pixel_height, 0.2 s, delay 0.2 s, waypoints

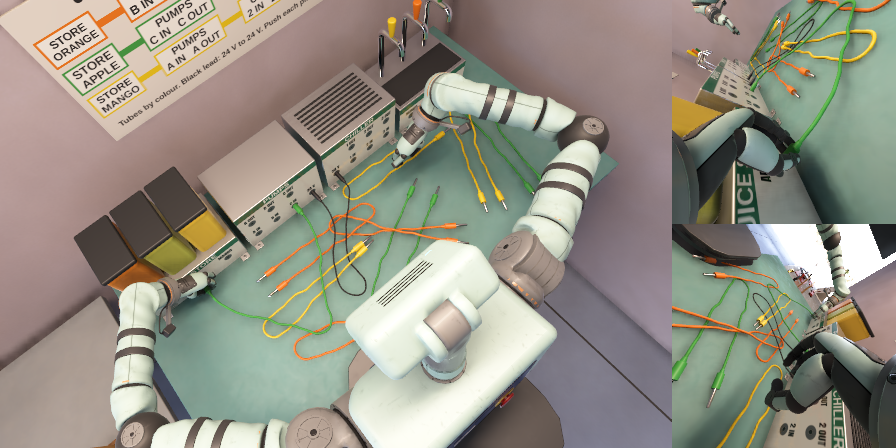R 71 956 568, -9 99 8, -77 -1 -64, 13, tips 15 22 91, 14 57 92, 5 37 62. L -439 1054 285, -7 99 11, -78 1 -63, 9, tips 14 -28 104, 19 -50 105, 4 -50 105. Base. Camera 1104, -10 92 39, 99 10 0

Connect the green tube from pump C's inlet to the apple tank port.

R404159147500500500501t500500500i500502500m500500500 L204286050500500500491t500483494i498511496m500509496 B501500500
